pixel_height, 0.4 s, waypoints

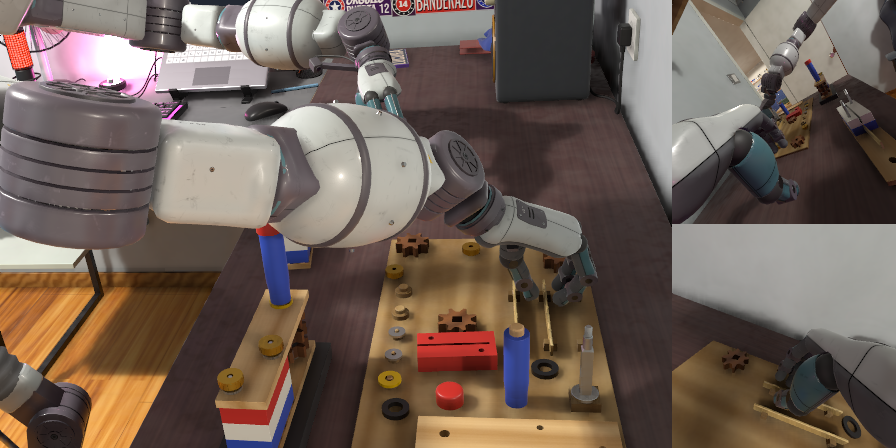R 220 594 912, 11 96 25, 98 -7 -18, 16, tips 22 40 154, 34 76 154, 9 76 155. L 33 536 1276, 9 90 -42, -17 43 89, 60, tips 21 -18 154, 30 -99 155, 6 -99 154. Base. Camera 634, -4 46 89, 100 10 0

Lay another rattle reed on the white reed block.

R544289036500500500500t500500500i500500500m500500500 L385152099500500500499t500500500i500500500m500500500 B500500500
